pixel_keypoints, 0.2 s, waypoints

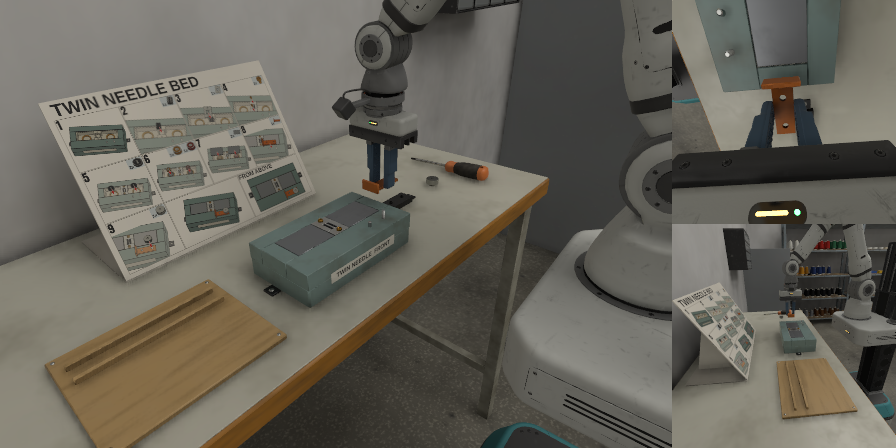R 81 -81 811, 4 87 50, -72 -32 61, 21. Base. Camera 1229, -4 -87 -49

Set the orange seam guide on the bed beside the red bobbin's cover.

R541344440546451451537446436
